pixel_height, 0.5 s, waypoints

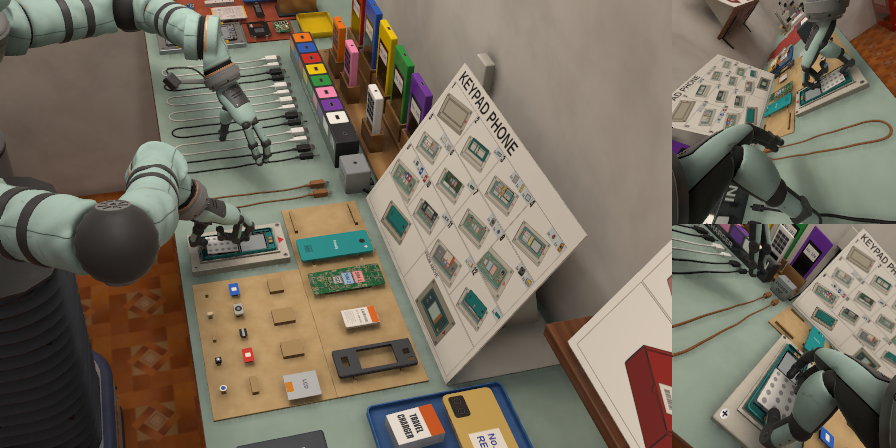R -156 902 945, -8 100 5, 97 7 22, 28, tips 13 12 91, 13 68 92, 5 37 55. L -138 851 1143, 0 100 0, -76 0 66, 81, tips 13 10 103, 18 -89 104, 3 -90 105. Base. Camera 922, 2 67 74, 100 -4 0

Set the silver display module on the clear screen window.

R220244021500500500503t499498500i500502500m500500505 L241147072 B500500500
